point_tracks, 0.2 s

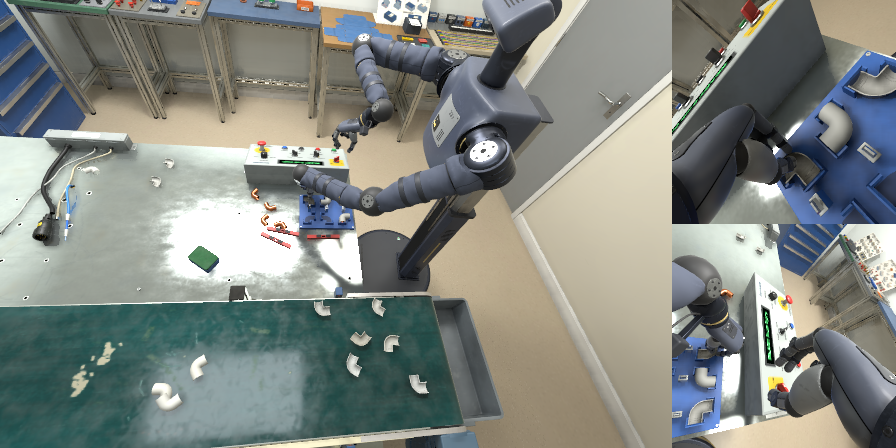R 31 -299 1094, -12 56 82, -89 -42 16, 31, tips 15 24 125, 24 70 126, 7 70 125, -10 40 66, -21 40 59. L -115 -126 1252, -13 67 73, -20 71 -68, 0, tips 15 -37 125, 17 -56 126, 7 -44 69, -10 -41 61, -21 -40 55. Base. Camera 1011, 13 -55 -83
0: (347.7, 119.8, 0.996)
1: (348.7, 148.9, 1.090)
2: (337.1, 143.9, 1.098)
3: (0.015, 0.024, 0.125)
4: (0.024, 0.070, 0.126)
5: (0.007, 0.070, 0.125)
6: (-0.010, 0.040, 0.066)
7: (-0.021, 0.040, 0.059)
10: (311.0, 173.5, 1.164)
11: (308.7, 196.4, 1.245)
12: (309.8, 193.5, 1.258)
13: (0.015, -0.037, 0.125)
14: (0.017, -0.056, 0.126)
15: (0.007, -0.044, 0.069)
16: (-0.010, -0.041, 0.061)
17: (-0.021, -0.040, 0.055)
base: (0.000, 0.000, 0.000)

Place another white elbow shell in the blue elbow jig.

0: (347.7, 119.9, 0.996)
1: (348.8, 148.9, 1.090)
2: (337.1, 143.9, 1.098)
4: (0.024, 0.070, 0.125)
7: (-0.022, 0.040, 0.059)
10: (311.0, 173.4, 1.164)
11: (308.5, 196.6, 1.243)
12: (309.9, 193.2, 1.260)
13: (0.015, -0.034, 0.124)
14: (0.016, -0.061, 0.126)
15: (0.007, -0.044, 0.072)
16: (-0.010, -0.041, 0.063)
17: (-0.021, -0.040, 0.058)
